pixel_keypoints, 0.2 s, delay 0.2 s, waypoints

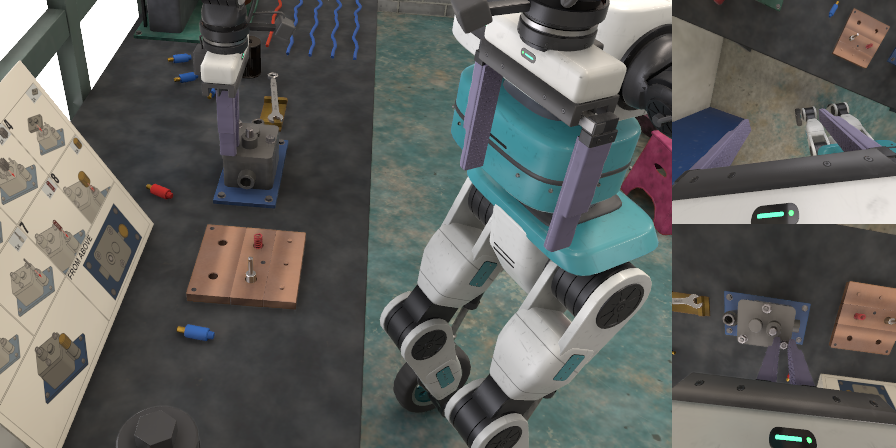R -167 -127 1159, -5 77 63, -7 63 -78, 16. L 174 -29 721, -6 77 63, -44 -59 68, 128. Base. Camera 727, 6 -77 -63

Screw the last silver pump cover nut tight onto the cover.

R391265493392359495396379493 L704290500 B500500500
